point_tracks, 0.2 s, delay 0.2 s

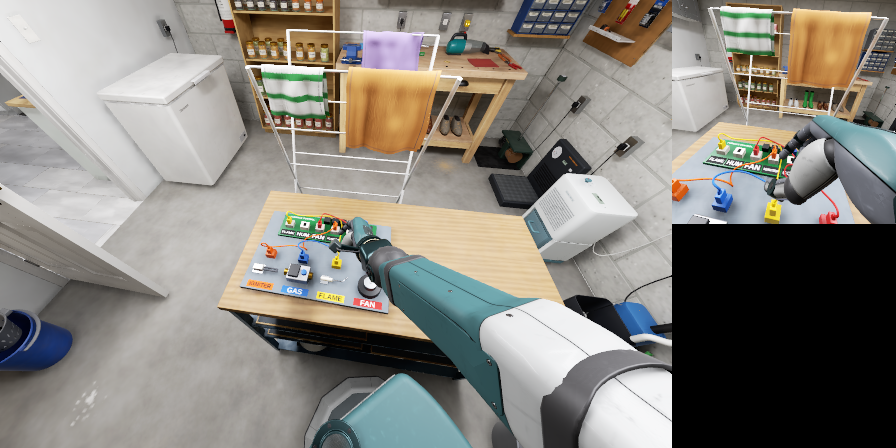R 8 40 607, -55 29 78, 35 -77 53, 20, tips 15 22 124, 15 71 125, 7 43 74. Base. Head 58 52. Camera 684, 0 -62 -79
0: (367.3, 225.4, 0.513)
1: (335.4, 244.0, 0.596)
2: (340.5, 232.1, 0.617)
3: (0.015, 0.022, 0.124)
4: (0.015, 0.071, 0.125)
5: (0.007, 0.043, 0.074)
base: (0.000, 0.000, 0.000)
head: (1.013, 0.908)

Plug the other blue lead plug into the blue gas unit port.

0: (418.3, 236.3, 0.487)
1: (378.6, 249.2, 0.580)
2: (385.3, 238.0, 0.599)
4: (0.015, 0.071, 0.126)
head: (1.010, 0.907)
